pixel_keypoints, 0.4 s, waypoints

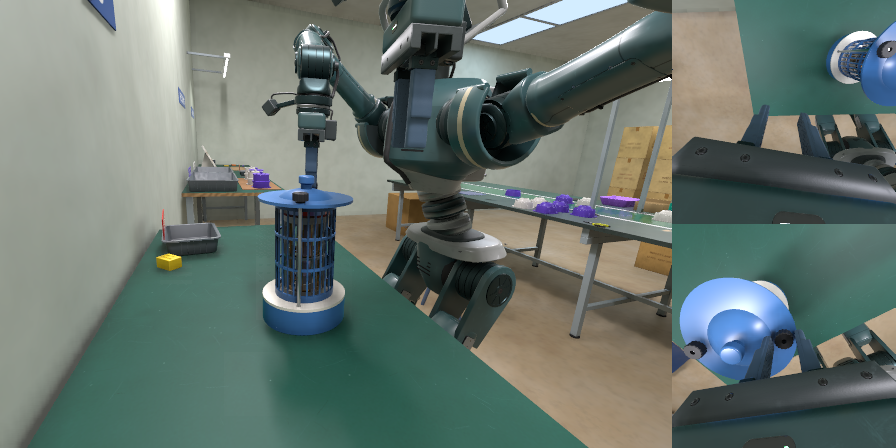R -49 -87 631, -5 97 24, -3 -24 97, 31. L 79 -96 354, -4 97 23, -10 -24 97, 40. Base. Camera 320, 4 -97 -24

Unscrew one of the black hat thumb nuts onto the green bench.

R475337501464433513484432489 L581187500562370500580368500 B500500500
